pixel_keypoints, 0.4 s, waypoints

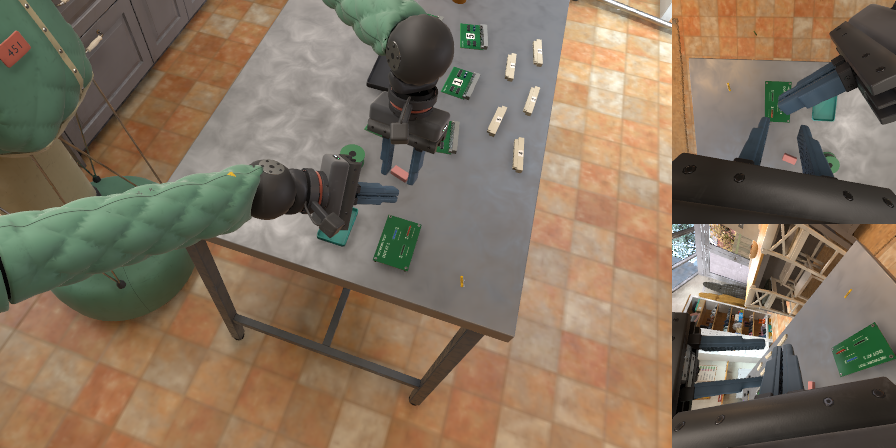R 88 -49 785, 91 1 41, -18 90 39, 1. L 104 -87 782, -3 68 73, -86 -39 33, 36. Camera 830, 2 -51 -86

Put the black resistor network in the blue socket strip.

R497488498548474542550488531 L578300487551389488582407488
